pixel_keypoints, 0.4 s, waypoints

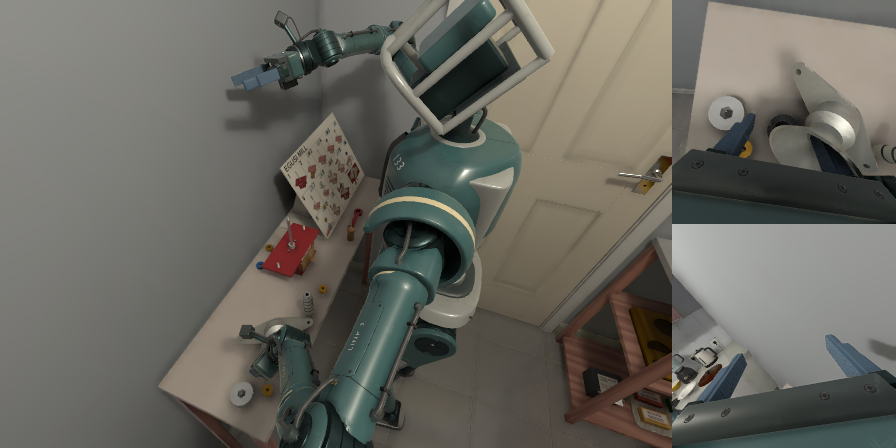R -200 -306 670, -85 47 -23, -45 -43 78, 110. L -176 333 782, -43 45 78, 51 -59 62, 78. Base. Camera 839, 0 -72 -69

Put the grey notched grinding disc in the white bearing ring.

R464315583421364653442375662 L443686501441675498417719503 B501500500
